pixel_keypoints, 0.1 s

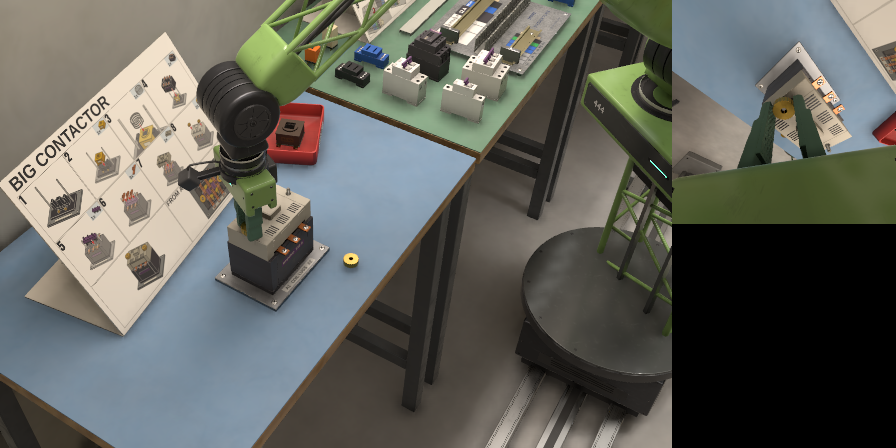R -132 11 1245, -1 70 71, -50 -62 60, 25. Base. Camera 1024, 1 -70 -71

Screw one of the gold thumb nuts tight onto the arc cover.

R407423500414522501411497499 B500500500
